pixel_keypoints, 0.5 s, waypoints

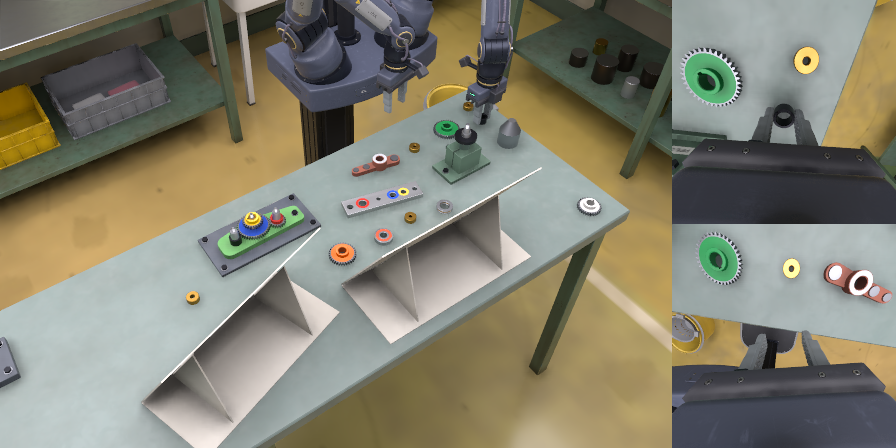R 162 -334 1793, 3 66 75, -66 58 -48, 50. L 419 -308 1867, 3 66 75, 80 -47 37, 29. Base. Camera 2091, -3 -66 -75

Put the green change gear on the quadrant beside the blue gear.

R583270506590317503570330509 L668246483664297481659301486 B500500500
